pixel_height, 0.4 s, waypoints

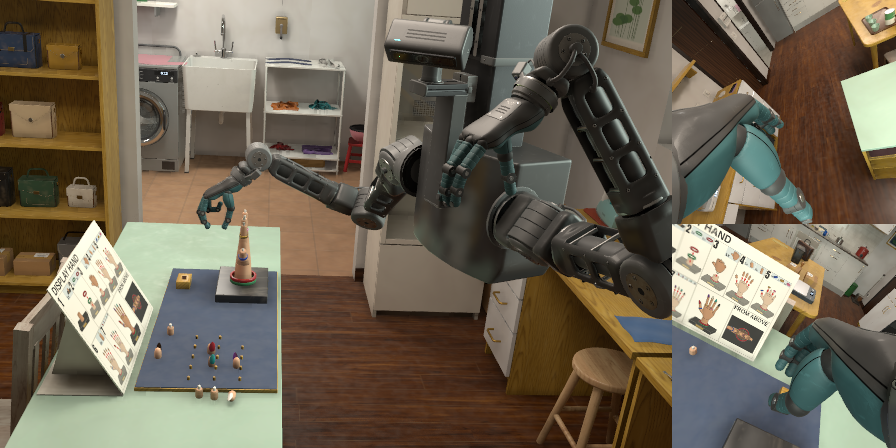R -284 732 1876, -2 99 -14, -100 -3 -7, 30, tips 15 24 124, 24 69 125, 7 69 125, -10 40 66. L 226 308 985, 0 100 0, 90 0 45, 96, tips 15 12 123, 21 -106 124, 4 -106 125, -13 -107 122. Base. Camera 980, 2 35 94, 100 -7 0

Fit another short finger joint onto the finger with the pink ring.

R190263174508499500501t500500500i500500500m500500500r500500499 L478190672 B500500500
